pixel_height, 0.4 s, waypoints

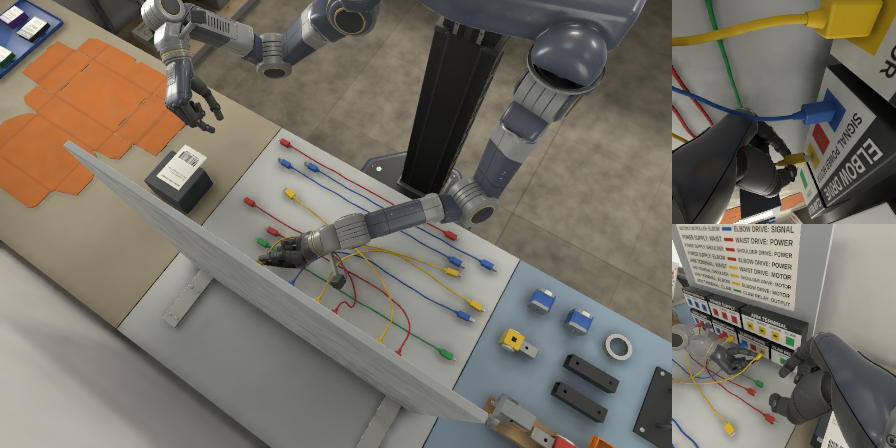R -287 783 567, 52 79 -32, -32 -17 -93, 12, tips 15 27 124, 15 66 126, 6 43 74, -10 41 66, -21 40 59. L -194 985 316, -100 -1 -7, 1 -100 -3, 3, tips 15 -34 124, 16 -58 125, 7 -45 64, -10 -43 57, -22 -42 51. Base. Camera 1056, -2 92 38, 100 3 0

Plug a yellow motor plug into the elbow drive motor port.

R213121273500500500501t500500500i500500500m500500500r500500499l500500499 L264260071502498497497t501493498i501508498m500500500r500501500l500500500
